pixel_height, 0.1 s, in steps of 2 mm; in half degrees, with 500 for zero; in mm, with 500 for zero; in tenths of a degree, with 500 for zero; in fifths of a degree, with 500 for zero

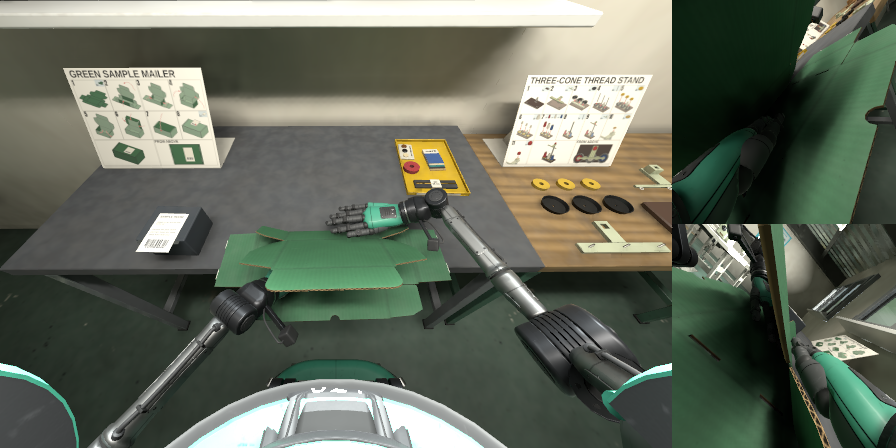R 68 537 363, -43 90 11, -90 -42 -10, 23, tips 46 109 70, 27 141 100, 5 153 102, -17 142 101, -40 121 88. L -81 565 235, 15 96 24, -54 28 -79, 30, tips 55 -103 75, 27 -144 96, 1 -154 101, -16 -145 98, -39 -121 88. Base. Head 0 47. Camera 1305, 0 80 60, 100 0 0

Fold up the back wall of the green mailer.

R358239378503498497507t514492505i500502497m500500500r500503496l499502497 L304283365493500503485t500500500i500501501m500516515r501502502l500500499 B500500500 E500500
